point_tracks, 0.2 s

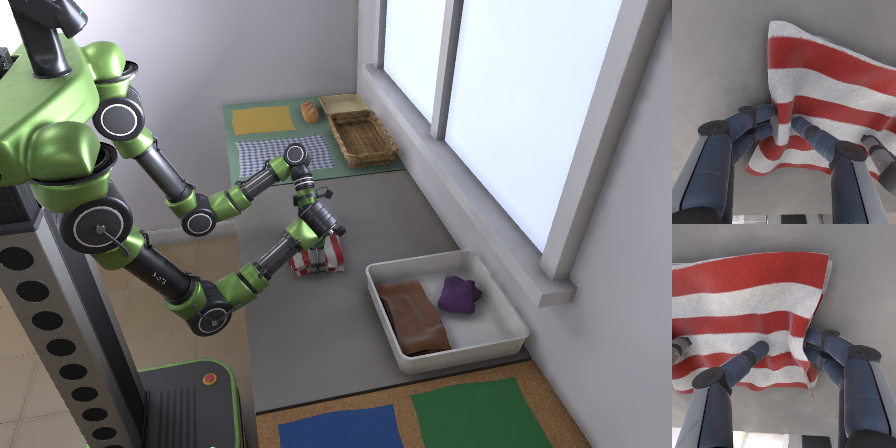R -60 107 1452, -1 74 67, 19 66 -72, 36, tips 0 -25 146, 12 29 147, -12 28 147. L -82 24 1567, 4 86 52, 34 47 -81, 19, tips 0 17 145, 12 -19 146, -12 -19 146. Base. Camera 975, -1 -80 -60
0: (313.7, 229.8, 1.372)
1: (312.7, 253.2, 1.473)
2: (315.8, 267.1, 1.432)
3: (0.000, -0.025, 0.146)
4: (0.012, 0.029, 0.147)
5: (-0.012, 0.028, 0.147)
10: (305.7, 196.6, 1.505)
11: (310.4, 233.6, 1.551)
12: (306.8, 227.6, 1.583)
13: (0.000, 0.017, 0.145)
14: (0.012, -0.019, 0.146)
15: (-0.012, -0.019, 0.146)
base: (0.000, 0.000, 0.000)

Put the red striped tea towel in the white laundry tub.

0: (313.5, 228.7, 1.377)
1: (312.7, 253.1, 1.475)
2: (315.3, 264.6, 1.441)
3: (0.000, -0.020, 0.146)
4: (0.012, 0.024, 0.147)
5: (-0.012, 0.022, 0.147)
10: (306.3, 197.3, 1.502)
11: (310.6, 233.7, 1.551)
12: (307.8, 229.0, 1.576)
13: (0.000, 0.012, 0.145)
14: (0.012, -0.015, 0.146)
15: (-0.012, -0.015, 0.146)
